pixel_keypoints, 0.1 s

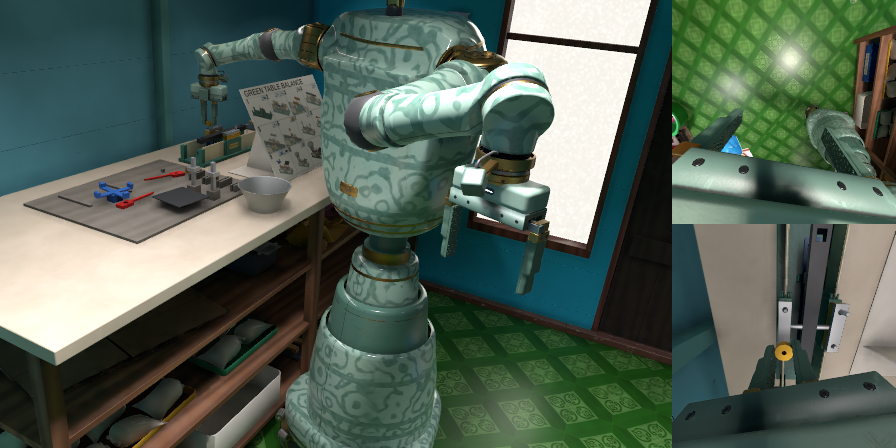R -425 -346 1983, -7 92 39, 97 15 -18, 23. L 192 52 763, -7 92 39, -64 -34 69, 110. Base. Camera 603, 7 -92 -39

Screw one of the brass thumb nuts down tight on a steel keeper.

R373293501371347500376348502 L663428500 B500500500
